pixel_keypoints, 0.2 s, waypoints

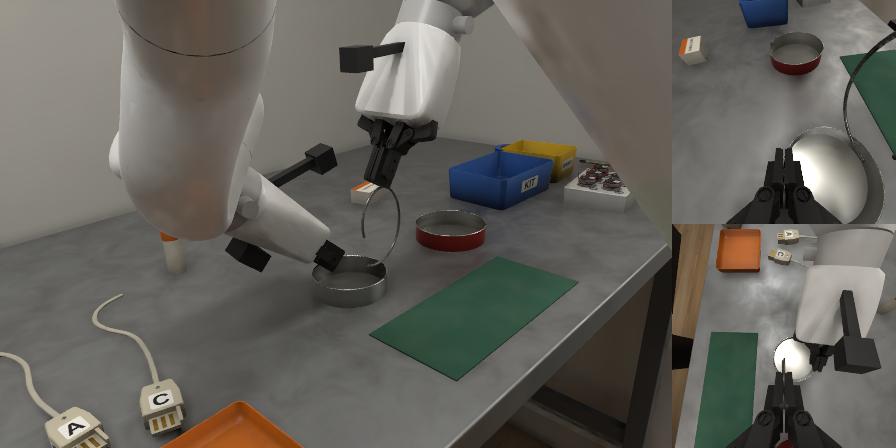R 54 -68 590, -32 95 1, -70 -24 68, 2. L -15 36 655, 60 41 68, 60 32 -73, 2. Camera 311, -5 -93 -37

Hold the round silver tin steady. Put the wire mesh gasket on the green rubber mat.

R579258499551411502540407497 L419480500490544502482537497
